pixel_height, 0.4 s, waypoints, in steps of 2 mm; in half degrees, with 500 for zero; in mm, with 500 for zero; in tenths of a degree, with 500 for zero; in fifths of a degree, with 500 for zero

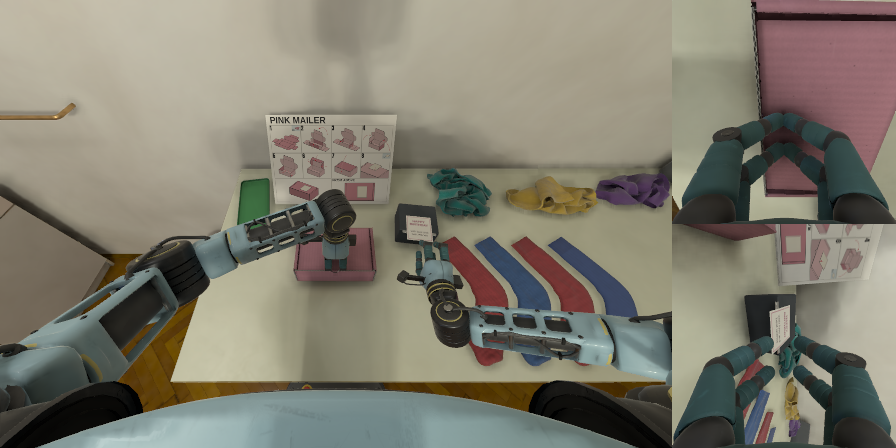R 245 564 315, 12 38 92, 5 -93 37, 20, tips 19 -18 131, 19 18 131, -19 18 131, -19 -18 131. L -1 600 304, 0 100 1, 0 -1 100, 0, tips 18 5 129, 19 -7 129, -19 -6 129, -19 6 129. Base. Head 0 54. Camera 1466, 0 81 58, 100 0 0

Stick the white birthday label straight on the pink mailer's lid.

R427249451500500500501t500499500i500500500m500500500r500500500 L333245451498500500503t500504502i500497502m500496502r500503502 B500500500
